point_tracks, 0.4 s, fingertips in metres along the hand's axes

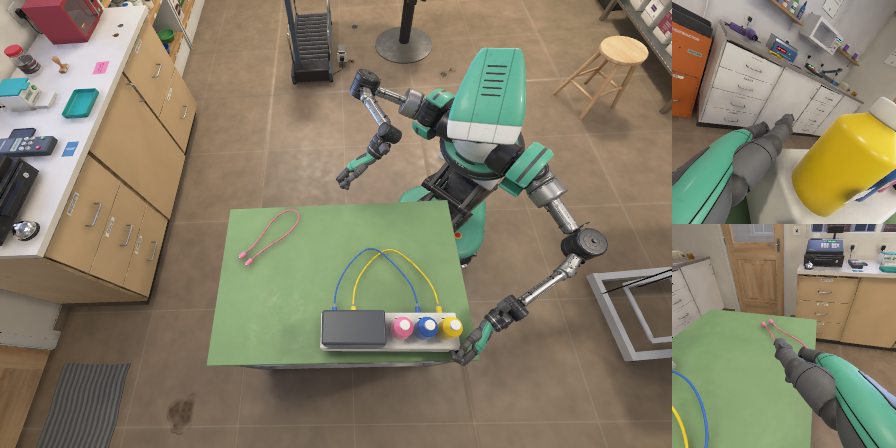R 74 -117 1097, 3 89 46, -99 -3 11, 0, tips 64 95 79, 23 80 105, 4 84 111, -13 79 106, -31 68 92. L 353 363 986, -89 10 45, 12 -90 43, 0, tips 64 -95 80, 23 -84 105, 5 -85 111, -14 -82 106, -31 -69 91. Base. Camera 1120, -6 -45 -89
0: (356.1, 156.1, 1.042)
1: (358.8, 189.8, 1.096)
2: (353.1, 189.7, 1.099)
3 thumb: (0.064, 0.095, 0.079)
4 index: (0.023, 0.080, 0.105)
5 middle: (0.004, 0.084, 0.111)
6 ring: (-0.013, 0.079, 0.106)
7 little: (-0.031, 0.068, 0.092)
10: (488.9, 340.7, 0.932)
11: (446.7, 334.9, 0.991)
12: (446.9, 341.5, 0.982)
13 thumb: (0.064, -0.095, 0.080)
14 index: (0.023, -0.084, 0.105)
15 middle: (0.005, -0.085, 0.111)
16 ring: (-0.014, -0.082, 0.106)
17 little: (-0.031, -0.069, 0.091)
base: (0.000, 0.000, 0.000)

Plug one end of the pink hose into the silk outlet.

0: (356.4, 155.1, 1.042)
1: (359.0, 188.9, 1.096)
2: (353.3, 188.8, 1.098)
3 thumb: (0.065, 0.095, 0.080)
7 little: (-0.032, 0.068, 0.091)
10: (488.9, 338.1, 0.934)
11: (446.6, 332.7, 0.992)
12: (447.0, 339.4, 0.984)
13 thumb: (0.064, -0.096, 0.079)
14 index: (0.022, -0.071, 0.102)
15 middle: (0.004, -0.080, 0.110)
16 ring: (-0.013, -0.067, 0.101)
